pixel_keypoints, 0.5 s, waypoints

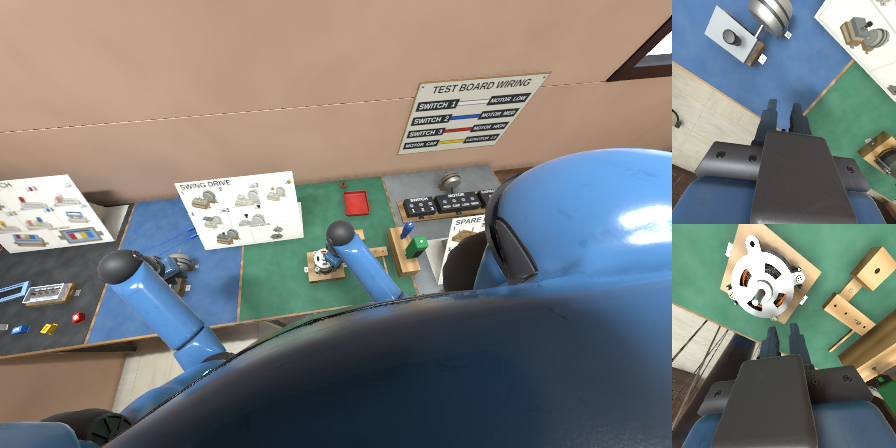R 12 135 798, 0 48 87, 63 -68 37, 18. L -494 166 699, -12 33 94, 82 -50 28, 22. Base. Camera 1740, 0 -49 -87

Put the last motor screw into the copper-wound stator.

R545510631535533619544528609 L317571500 B500500500
